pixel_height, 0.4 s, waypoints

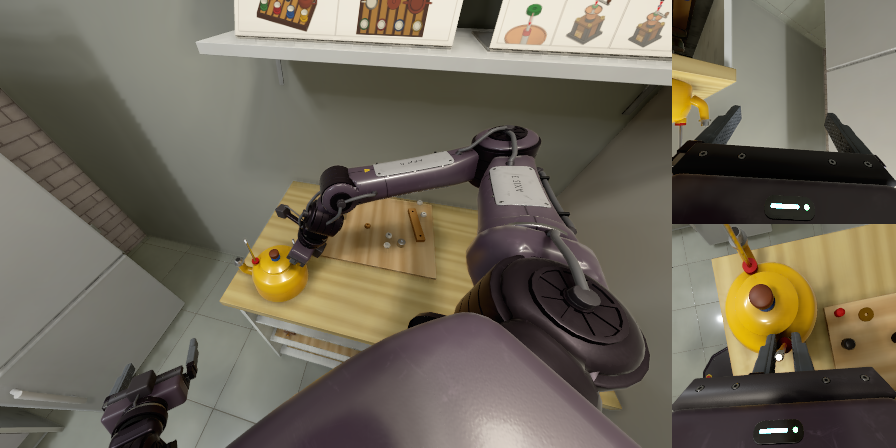R -111 528 352, -41 90 15, 34 0 94, 19. L -380 563 110, -43 47 77, -89 -9 -44, 110. Base. Head -35 48. Camera 648, 0 74 67, 100 0 0

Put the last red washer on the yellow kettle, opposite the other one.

R296258109500500500511 L162357086500500500500 B500500500 E501500
